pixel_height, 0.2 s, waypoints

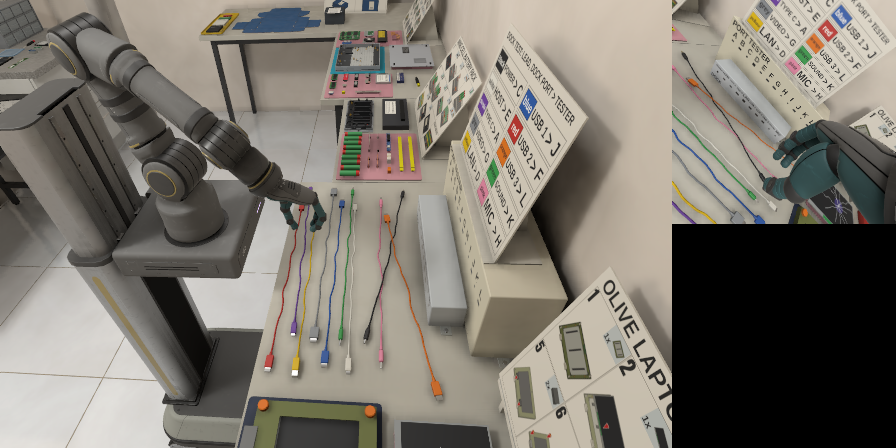R -90 521 578, 0 100 1, 100 1 -3, 22, tips 13 22 105, 20 56 106, 5 57 105. Base. Camera 776, -4 67 74, 100 5 0

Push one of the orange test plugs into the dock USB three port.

R328220223501499499501t500500500i500500500m500500500 B500500500
